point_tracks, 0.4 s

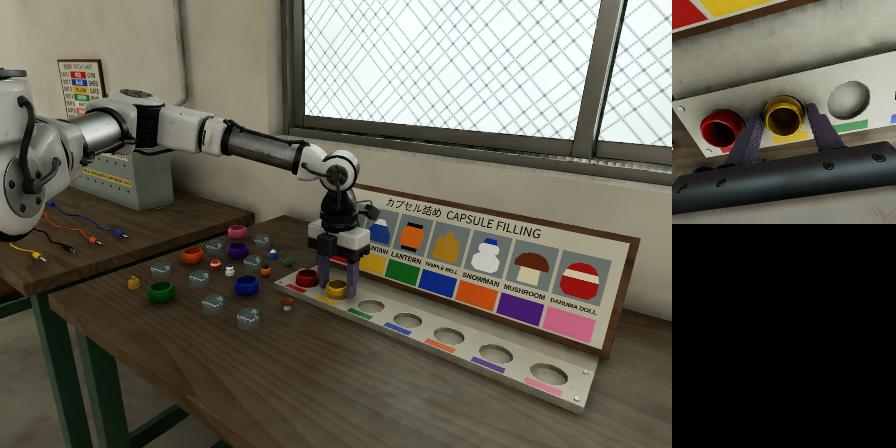R 3 118 837, -1 94 33, 80 21 -56, 54. Base. Camera 416, 2 -94 -33
0: (337.6, 225.8, 0.797)
1: (321.6, 279.3, 0.857)
2: (352.4, 290.3, 0.816)
base: (0.000, 0.000, 0.000)

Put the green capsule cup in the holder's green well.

0: (337.4, 221.0, 0.795)
1: (319.6, 274.4, 0.857)
2: (354.1, 286.5, 0.811)
